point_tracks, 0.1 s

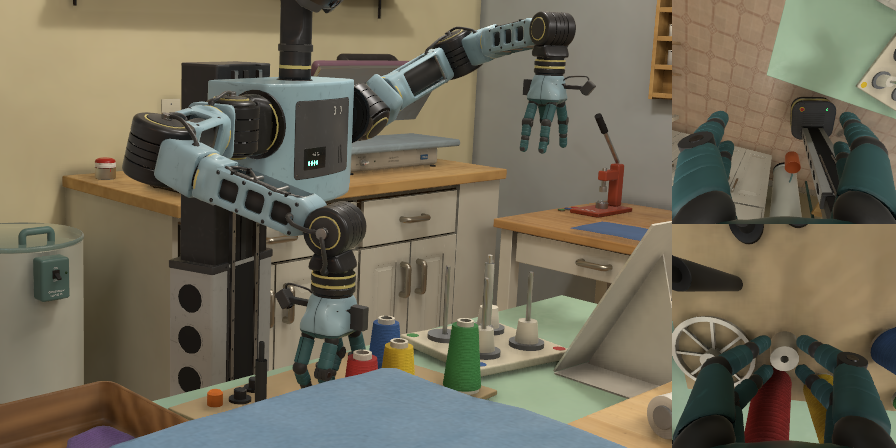R -9 223 1385, -3 98 19, 55 -14 82, 26, tips 19 -21 131, 19 21 132, -19 21 131, -19 -21 132. L 410 -159 2014, -3 98 19, -49 15 -86, 112, tips 19 66 131, 19 -66 131, -19 -66 131, -19 66 131. Base. Camera 524, 3 -98 -19
0: (331.6, 301.8, 1.362)
1: (319.1, 392.0, 1.366)
2: (337.9, 382.9, 1.404)
3: (0.019, -0.021, 0.131)
4: (0.019, 0.021, 0.132)
5: (-0.019, 0.021, 0.131)
6: (-0.019, -0.021, 0.132)
10: (547.6, 80.7, 1.992)
11: (532.3, 144.8, 1.958)
12: (553.5, 139.5, 2.071)
13: (0.019, 0.066, 0.131)
14: (0.019, -0.066, 0.131)
15: (-0.019, -0.066, 0.131)
16: (-0.019, 0.066, 0.131)
base: (0.000, 0.000, 0.000)

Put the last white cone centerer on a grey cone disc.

0: (330.9, 303.4, 1.363)
1: (318.5, 393.7, 1.366)
2: (337.4, 384.6, 1.404)
4: (0.019, 0.022, 0.132)
10: (547.4, 80.6, 1.992)
11: (532.1, 144.7, 1.958)
12: (553.3, 139.4, 2.071)
